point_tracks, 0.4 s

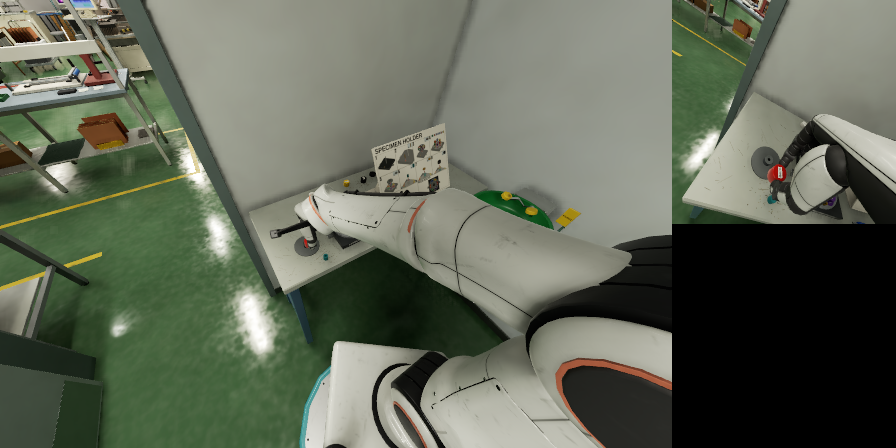R -86 50 730, -2 66 75, -32 -71 62, 11, tips 21 44 176, 22 90 177, 9 64 89, -15 61 80, -31 59 72. Base. Head 6 48. Camera 722, 0 -66 -75
0: (305.7, 212.7, 0.640)
1: (309.9, 242.1, 0.720)
2: (307.5, 234.8, 0.740)
3: (0.021, 0.044, 0.176)
4: (0.022, 0.090, 0.177)
5: (0.009, 0.064, 0.089)
6: (-0.015, 0.061, 0.080)
7: (-0.031, 0.059, 0.072)
base: (0.000, 0.000, 0.000)
head: (0.099, 0.846)

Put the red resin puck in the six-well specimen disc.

0: (325.2, 209.6, 0.650)
1: (327.5, 237.5, 0.733)
2: (325.1, 233.2, 0.745)
3: (0.022, 0.053, 0.174)
4: (0.023, 0.082, 0.175)
6: (-0.015, 0.061, 0.079)
7: (-0.030, 0.059, 0.073)
